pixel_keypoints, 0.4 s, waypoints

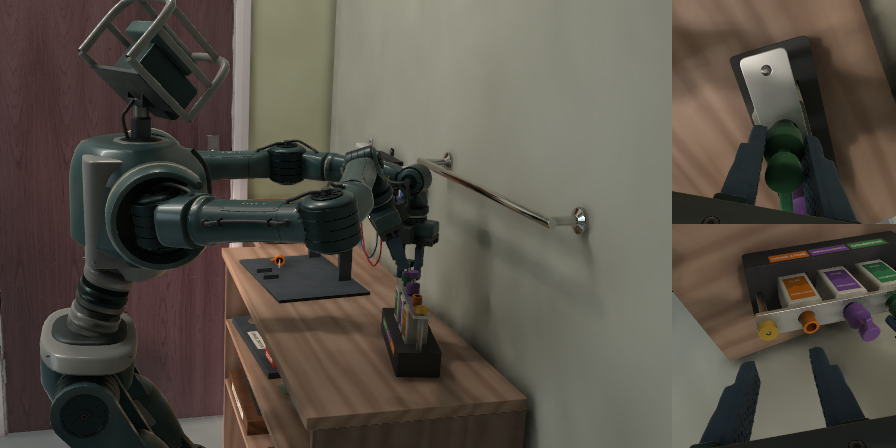R 123 67 1584, 35 84 41, -19 -36 91, 40. L 159 107 1779, -4 97 25, 90 14 -40, 27. Base. Camera 689, 5 -97 -24

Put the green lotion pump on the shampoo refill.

R542471500 L574492500574576495567567505 B500500500
